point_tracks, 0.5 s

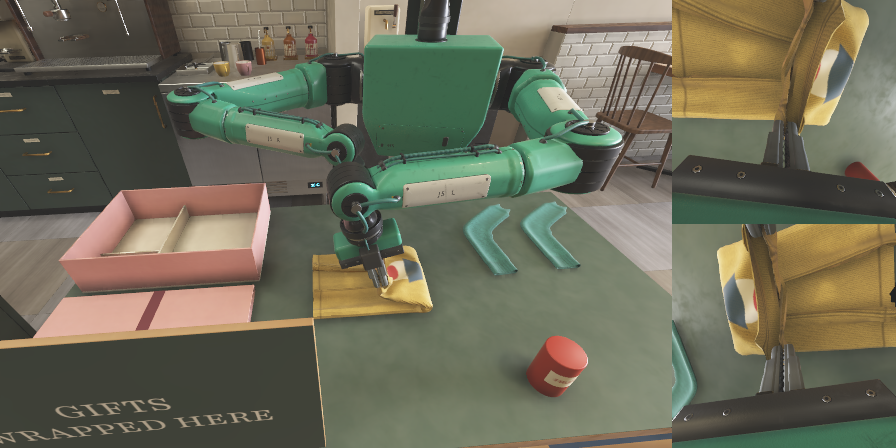R 76 22 718, 29 86 42, -96 27 12, 2. L 83 105 608, 29 75 60, 95 -27 -13, 4. Base. Camera 541, -2 -79 -61
0: (354.5, 184.6, 0.667)
1: (373.5, 231.7, 0.717)
2: (363.9, 234.3, 0.719)
10: (363.6, 232.4, 0.537)
11: (384.5, 276.7, 0.607)
12: (372.5, 279.7, 0.610)
base: (0.000, 0.000, 0.000)

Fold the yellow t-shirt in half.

0: (329.2, 196.7, 0.682)
1: (354.4, 240.2, 0.728)
2: (344.8, 243.6, 0.732)
10: (331.0, 245.4, 0.552)
11: (360.6, 285.8, 0.618)
12: (348.8, 289.5, 0.623)
